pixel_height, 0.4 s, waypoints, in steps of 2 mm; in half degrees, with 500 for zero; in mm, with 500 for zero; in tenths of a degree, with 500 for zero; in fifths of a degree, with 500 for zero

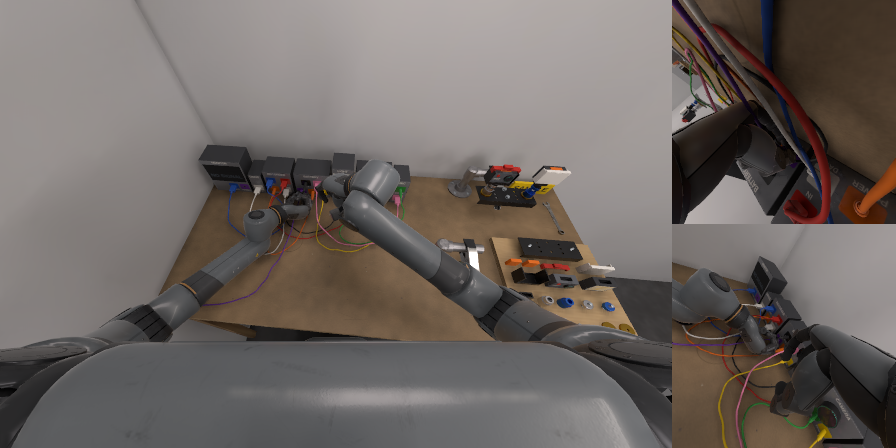R -8 504 374, -6 100 4, -57 -6 82, 19, tips 17 22 108, 26 71 109, 6 44 75, -13 40 67. L -126 631 517, 7 12 99, -87 -47 12, 0, tips 20 -36 123, 24 -52 119, 6 -50 119, -12 -33 68. Base. Head 0 58. Camera 1484, 0 85 53, 100 0 0

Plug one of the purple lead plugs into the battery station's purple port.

R332205489500500500501t500500500i500500500m500500500r500500499 L300192427500499500500t504477490i499510495m500499502r500500500 B500500500
